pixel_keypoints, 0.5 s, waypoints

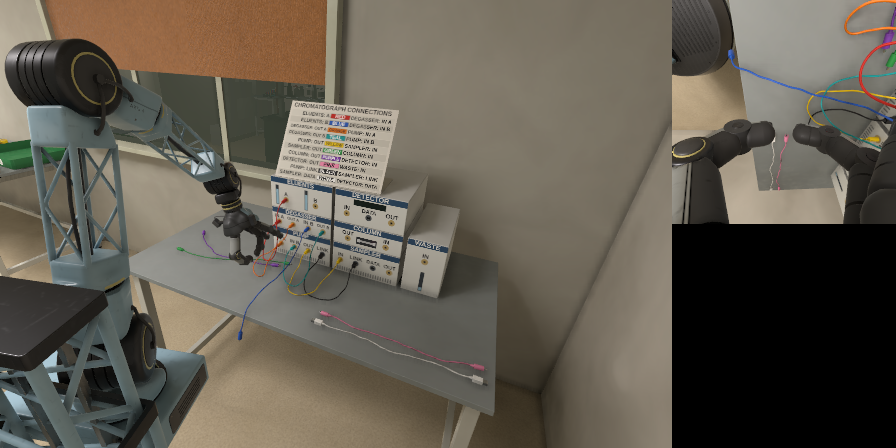R -268 110 1092, 26 88 39, 39 -47 79, 18, tips 0 -22 158, 30 124 158, 0 19 160, -30 125 156. Base. Camera 774, 4 -89 -45

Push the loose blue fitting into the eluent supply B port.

R409522513412576500421573481t500500500i500501499m500500499r500499501 B500500500
